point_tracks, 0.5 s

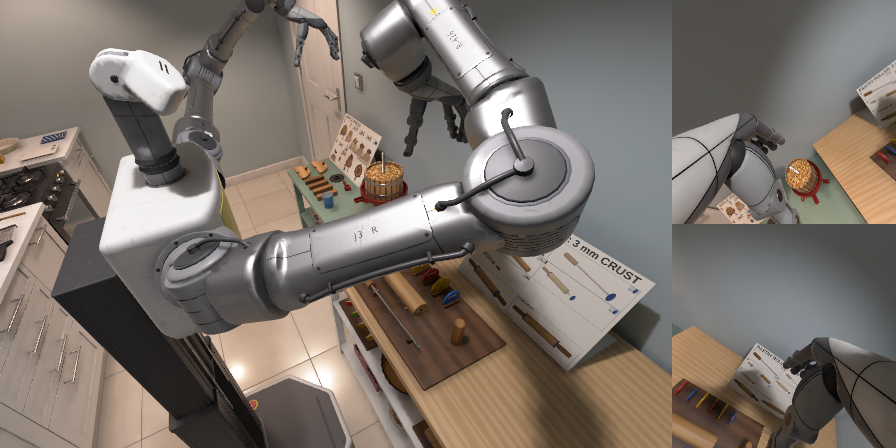R 197 -169 674, 10 77 63, 92 -32 24, 104, tips 9 -10 133, 25 112 135, 7 113 135, -11 113 131. L -58 -497 992, 10 77 63, -92 31 -24, 104, tips 9 10 133, 25 -112 135, 7 -113 135, -11 -113 131. Base. Camera 1752, -10 -77 -63
0: (436.6, 78.9, 0.599)
1: (405.0, 148.2, 0.659)
2: (456.3, 132.8, 0.689)
3: (0.009, -0.010, 0.133)
4: (0.025, 0.112, 0.135)
5: (0.007, 0.113, 0.135)
6: (-0.011, 0.113, 0.131)
10: (309.8, 11.1, 0.917)
11: (296.3, 62.0, 0.977)
12: (334.6, 54.0, 1.007)
13: (0.009, 0.010, 0.133)
14: (0.025, -0.112, 0.135)
15: (0.007, -0.113, 0.135)
16: (-0.011, -0.113, 0.131)
base: (0.000, 0.000, 0.000)

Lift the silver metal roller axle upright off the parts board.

0: (436.2, 78.7, 0.599)
1: (404.6, 148.0, 0.659)
2: (455.9, 132.6, 0.689)
10: (309.4, 11.1, 0.917)
11: (295.9, 62.0, 0.978)
12: (334.2, 54.0, 1.007)
base: (-0.025, 0.095, 0.032)
